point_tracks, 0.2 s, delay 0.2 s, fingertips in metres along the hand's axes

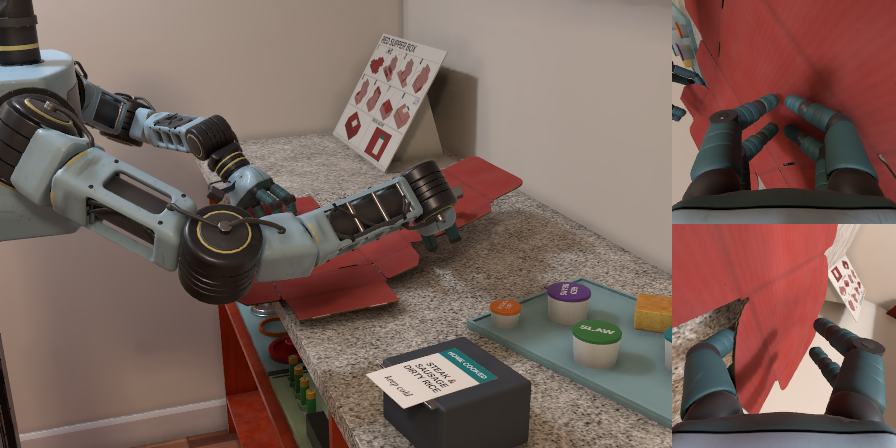R 154 -16 1321, 15 12 98, -36 -92 17, 61, tips 19 -39 131, 19 38 131, -19 38 131, -19 -38 131. L -94 14 1443, 61 77 -17, -55 57 62, 6, tips 19 8 129, 19 -14 131, -19 -14 131, -19 7 128. Base. Camera 1389, -3 -94 -33
0: (427.3, 202.3, 1.204)
1: (439.7, 236.2, 1.315)
2: (420.8, 190.1, 1.328)
3 thumb: (0.019, -0.039, 0.131)
4 index: (0.019, 0.038, 0.131)
5 middle: (-0.019, 0.038, 0.131)
6 ring: (-0.019, -0.038, 0.131)
10: (241.6, 179.1, 1.463)
11: (278.2, 235.1, 1.451)
12: (285.5, 227.0, 1.435)
13 thumb: (0.019, 0.008, 0.129)
14 index: (0.019, -0.014, 0.131)
15 middle: (-0.019, -0.014, 0.131)
16 ring: (-0.019, 0.007, 0.128)
base: (0.000, 0.000, 0.000)

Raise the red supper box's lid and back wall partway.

0: (405.8, 186.0, 1.173)
1: (420.0, 210.0, 1.290)
2: (380.1, 180.5, 1.295)
3 thumb: (0.019, -0.036, 0.131)
10: (243.0, 181.9, 1.465)
11: (277.3, 240.3, 1.458)
12: (288.8, 227.9, 1.433)
13 thumb: (0.018, 0.023, 0.133)
16 ring: (-0.019, 0.024, 0.134)
